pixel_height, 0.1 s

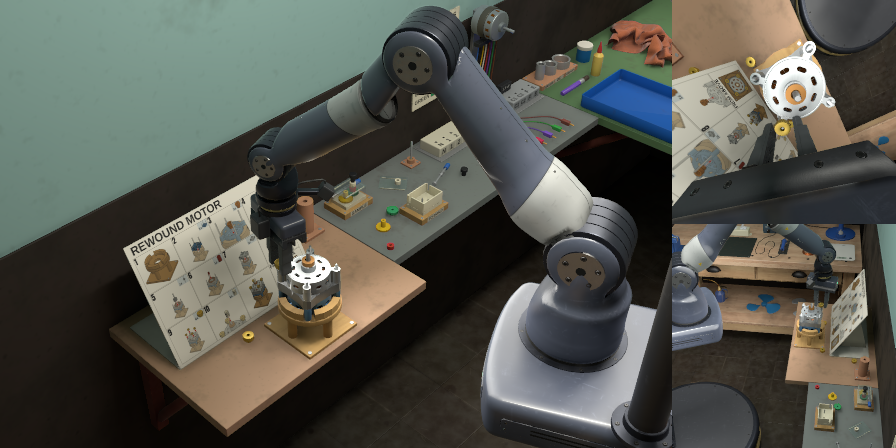R -106 1033 1215, -1 100 -1, 53 0 -85, 27. Base. Camera 1189, -1 62 79, 100 1 0

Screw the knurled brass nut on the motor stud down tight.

R279261156500500500482 B500500500
